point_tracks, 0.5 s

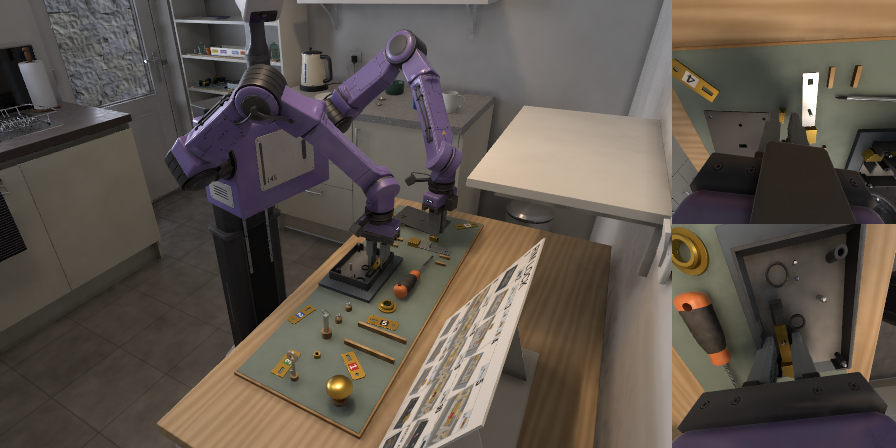R 107 93 1110, 3 87 50, -86 -23 45, 24. L 280 16 1212, 3 87 50, -69 38 -62, 15. Base. Camera 679, -3 -87 -50
0: (378.0, 218.6, 1.051)
1: (384.7, 261.9, 1.100)
2: (369.3, 257.3, 1.120)
10: (439.5, 189.7, 1.152)
11: (432.1, 231.1, 1.201)
12: (438.9, 226.3, 1.222)
base: (0.000, 0.000, 0.000)

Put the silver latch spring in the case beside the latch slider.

0: (376.3, 202.9, 1.020)
1: (382.0, 247.9, 1.071)
2: (368.5, 243.9, 1.089)
10: (439.6, 189.7, 1.151)
11: (432.1, 231.1, 1.201)
12: (439.0, 226.2, 1.222)
